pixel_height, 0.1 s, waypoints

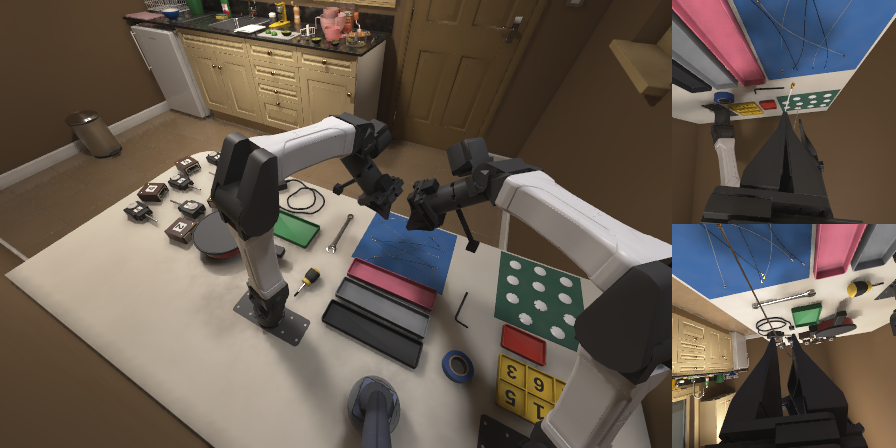R 192 485 424, -63 71 33, -46 0 -89, 18. L 125 481 451, 60 74 -32, 65 -22 72, 0. Camera 641, 0 75 66, 100 0 0

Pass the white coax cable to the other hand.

R411224156499500499482 L383215160500501501501
